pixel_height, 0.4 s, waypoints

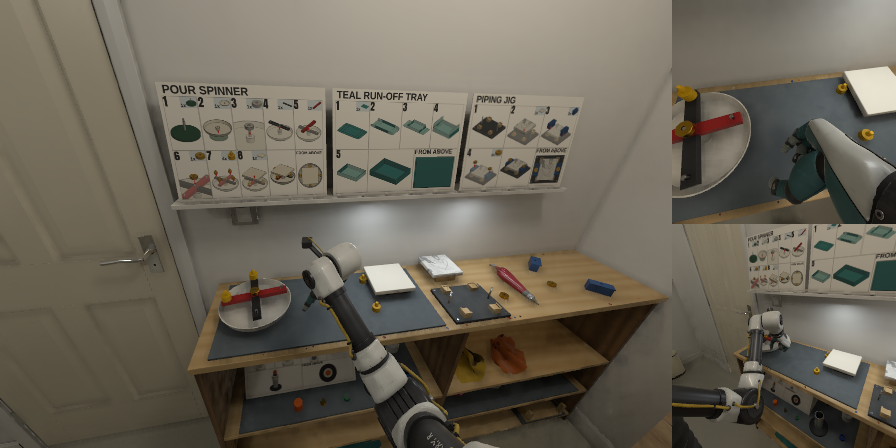R -64 516 537, -54 83 -17, 29 37 88, 25, tips 15 19 124, 15 75 125, 6 44 74, -10 40 66, -21 39 60. Base. Head -38 24. Camera 618, 1 44 90, 100 -2 0

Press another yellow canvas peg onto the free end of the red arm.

R309302102t500499500i500500499m500500500r500500500l500500500 B459431555
